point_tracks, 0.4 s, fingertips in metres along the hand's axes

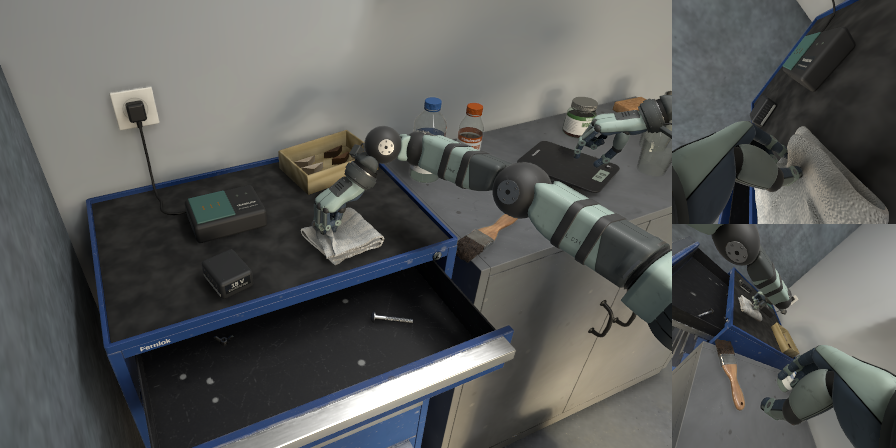R 504 -132 1051, -31 70 64, -92 -39 -1, 18, tips 13 18 104, 13 61 106, 5 37 63, -8 34 55. L -16 9 1061, -8 82 56, 87 -22 44, 2, tips 13 -28 105, 13 -50 106, 6 -37 63, -8 -34 56. Camera 806, 0 -79 -61
0: (627.1, 105.9, 0.974)
1: (596.1, 160.5, 1.052)
2: (578.6, 153.0, 1.051)
3 thumb: (0.013, 0.018, 0.104)
4 index: (0.013, 0.061, 0.106)
5 middle: (0.005, 0.037, 0.063)
6 ring: (-0.008, 0.034, 0.055)
10: (331.9, 175.5, 0.994)
11: (332.1, 226.2, 1.066)
12: (322.4, 228.7, 1.056)
13 thumb: (0.013, -0.028, 0.105)
14 index: (0.013, -0.050, 0.106)
15 middle: (0.006, -0.037, 0.063)
16 ring: (-0.008, -0.034, 0.056)

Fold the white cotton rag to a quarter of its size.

0: (627.1, 105.9, 0.974)
1: (596.0, 160.5, 1.052)
2: (578.5, 153.0, 1.051)
4 index: (0.013, 0.061, 0.105)
5 middle: (0.005, 0.037, 0.062)
6 ring: (-0.008, 0.034, 0.056)
10: (333.5, 174.7, 0.994)
11: (333.1, 225.6, 1.066)
12: (324.4, 227.8, 1.057)
13 thumb: (0.013, -0.036, 0.105)
14 index: (0.014, -0.041, 0.105)
15 middle: (0.006, -0.037, 0.062)
16 ring: (-0.008, -0.033, 0.056)
